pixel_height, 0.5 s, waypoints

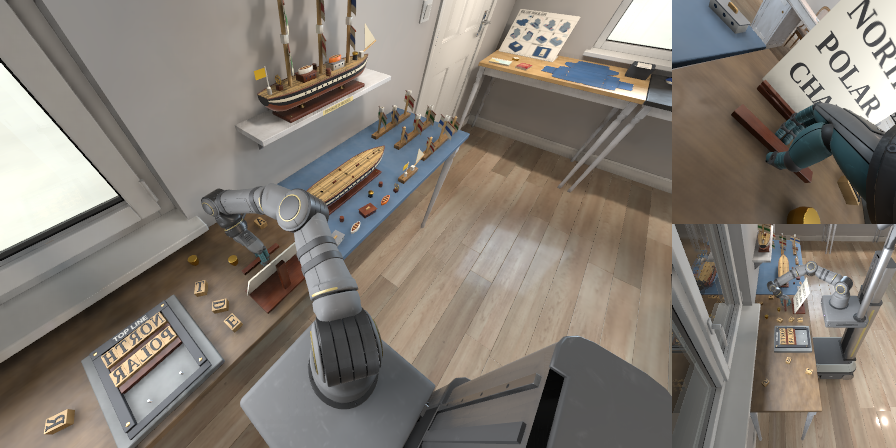R -240 685 444, 0 100 0, 77 0 -64, 23, tips 13 21 105, 18 57 105, 4 57 105. Base. Head -48 50. Camera 697, 0 76 65, 100 0 0

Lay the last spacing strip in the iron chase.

R260257011499500500477t501521494i499485496m500492499 B500500500 E500500
